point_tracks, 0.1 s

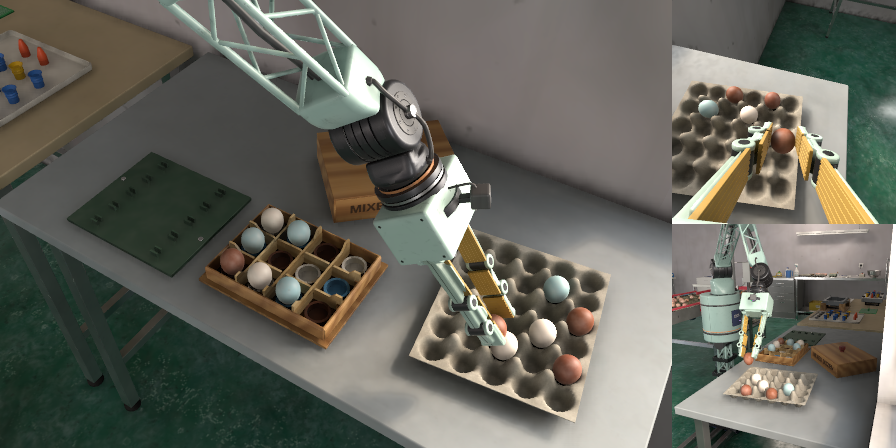R 220 132 911, 51 74 43, -42 66 -62, 39. Base. Camera 876, 1 -69 -72
0: (454.8, 255.4, 0.859)
1: (497.6, 301.2, 0.930)
2: (486.1, 332.8, 0.893)
base: (0.000, 0.000, 0.000)

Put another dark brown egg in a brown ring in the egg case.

0: (413.2, 235.6, 0.883)
1: (456.3, 284.0, 0.953)
2: (444.3, 311.2, 0.919)
